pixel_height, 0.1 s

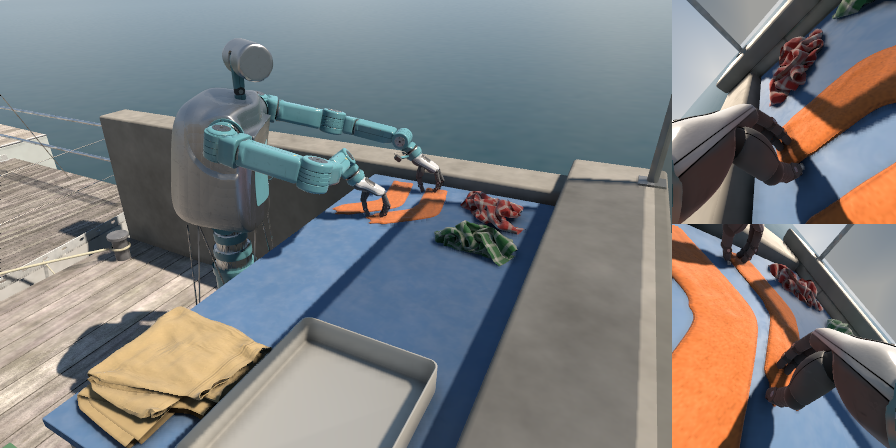R 116 735 1516, 2 100 0, 98 -3 -17, 33, tips 15 23 125, 21 71 126, 4 71 126. L 342 735 1717, 5 100 -2, -95 6 31, 33, tips 15 -23 125, 21 -71 126, 4 -71 125. Base. Camera 752, -1 46 89, 100 3 0

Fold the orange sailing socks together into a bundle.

R374213013500500501501t500500500i500500500m500499499 L428189013500500500501t500500500i500500500m500500500
